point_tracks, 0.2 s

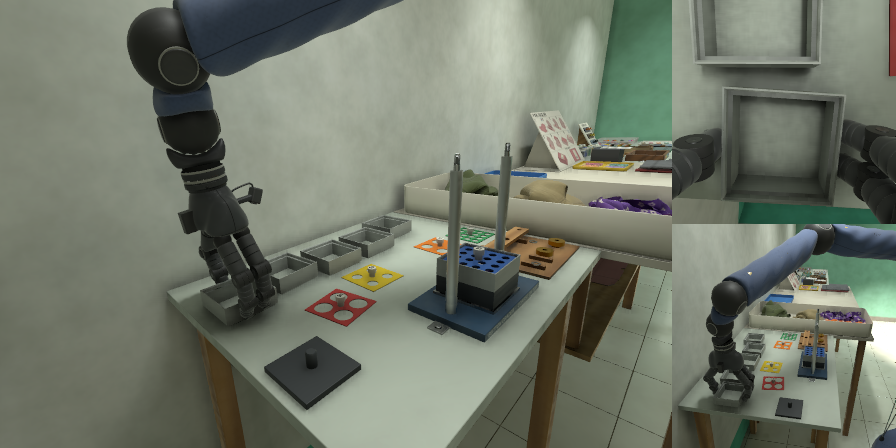R -161 109 555, 15 92 35, 69 16 -71, 85, tips 0 -57 177, 15 51 178, -15 51 178. Camera 286, -6 -95 -29
0: (217.2, 222.0, 0.513)
1: (222.3, 280.6, 0.593)
2: (253.5, 300.2, 0.518)
3: (0.000, -0.057, 0.177)
4: (0.015, 0.051, 0.178)
5: (-0.015, 0.051, 0.178)

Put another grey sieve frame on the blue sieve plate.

0: (215.1, 210.8, 0.505)
1: (222.5, 272.9, 0.580)
2: (249.5, 288.8, 0.515)
3: (0.000, -0.048, 0.176)
4: (0.015, 0.042, 0.178)
5: (-0.015, 0.043, 0.178)
